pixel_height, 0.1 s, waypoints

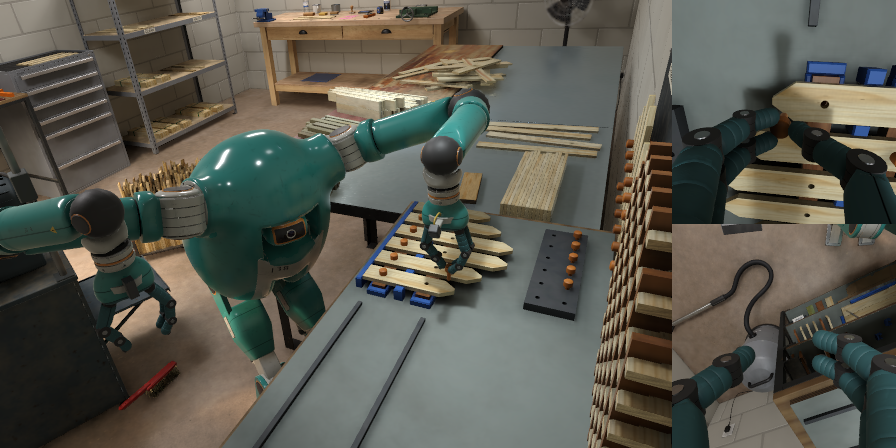R -378 546 624, 0 100 0, 77 0 64, 48, tips 0 -33 145, 12 32 147, -12 32 146. L 174 588 819, 6 100 -3, -88 7 47, 7, tips 0 12 145, 12 -12 146, -12 -13 146. Base. Camera 691, -5 50 86, 100 9 0

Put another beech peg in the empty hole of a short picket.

R143332145501500499501t500500500i500499500m500500500 L425262099500500500493t500491496i500507498m500509497 B500500500
